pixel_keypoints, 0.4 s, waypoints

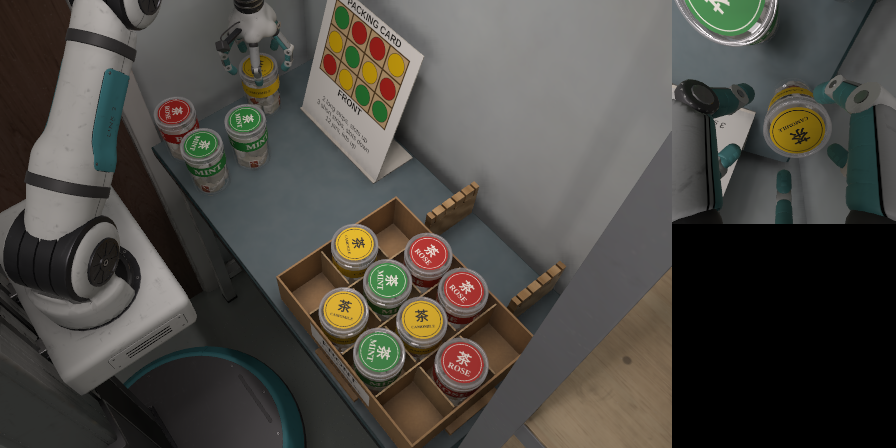R -169 -355 1365, 2 53 85, -8 -85 53, 99, tips 0 -57 146, 55 -18 146, 34 47 147, -34 46 146, -55 -18 146. Base. Camera 1155, -2 -52 -85

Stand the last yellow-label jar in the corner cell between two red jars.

R412189519420284517420225518t500500500i501500500m501501500r500500500l500500500 B500500500
